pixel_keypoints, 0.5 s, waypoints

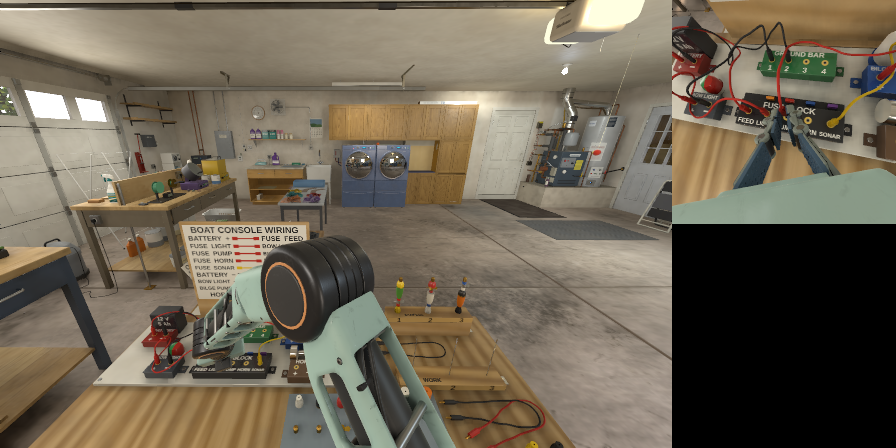R -307 375 695, -23 55 80, 92 -14 36, 11. Base. Camera 681, 0 -94 -34

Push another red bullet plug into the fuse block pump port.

R389689504390698506397695501
